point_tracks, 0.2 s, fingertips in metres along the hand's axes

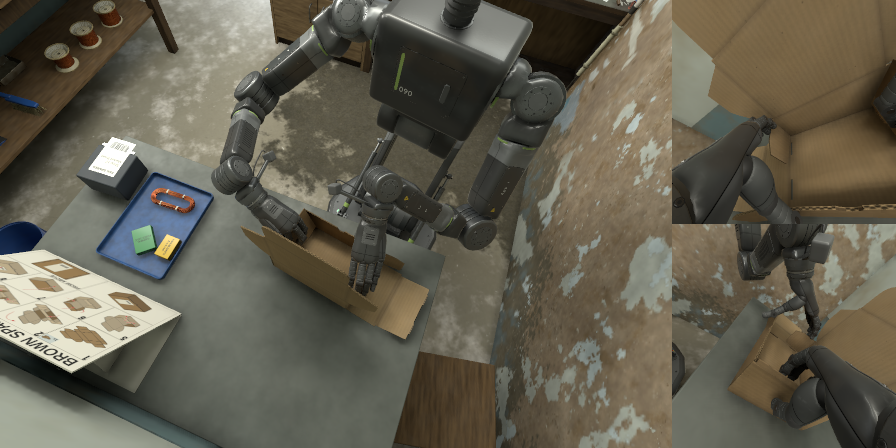R -110 26 914, 16 54 83, 82 39 -41, 24, tips 15 28 124, 24 67 125, 5 68 125, -10 42 57, -22 41 55. L 53 97 876, -7 52 85, 19 -83 52, 96, tips 15 34 109, 21 -127 109, 4 -126 111, -12 -128 108, -29 -120 89. Base. Camera 900, 4 -41 -91
0: (279.7, 206.2, 0.815)
1: (286.4, 229.6, 0.923)
2: (299.4, 236.4, 0.905)
3 thumb: (0.015, 0.028, 0.124)
4 index: (0.024, 0.067, 0.125)
5 middle: (0.005, 0.068, 0.125)
6 ring: (-0.010, 0.042, 0.057)
7 little: (-0.022, 0.041, 0.055)
10: (362.7, 238.8, 0.773)
11: (359.7, 241.7, 0.906)
12: (352.4, 282.9, 0.846)
13 thumb: (0.015, 0.034, 0.109)
14 index: (0.021, -0.127, 0.109)
15 middle: (0.004, -0.126, 0.111)
16 ring: (-0.012, -0.128, 0.108)
17 little: (-0.029, -0.120, 0.089)
base: (0.000, 0.000, 0.000)

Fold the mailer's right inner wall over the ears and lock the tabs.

0: (280.6, 208.7, 0.826)
1: (287.8, 230.3, 0.936)
2: (300.5, 237.0, 0.918)
3 thumb: (0.015, 0.026, 0.124)
4 index: (0.024, 0.066, 0.125)
5 middle: (0.006, 0.067, 0.125)
6 ring: (-0.010, 0.040, 0.066)
7 little: (-0.021, 0.039, 0.060)
10: (362.4, 239.7, 0.775)
11: (359.7, 241.7, 0.908)
12: (352.4, 283.2, 0.849)
15 middle: (0.004, -0.122, 0.114)
16 ring: (-0.012, -0.128, 0.107)
17 little: (-0.030, -0.123, 0.086)
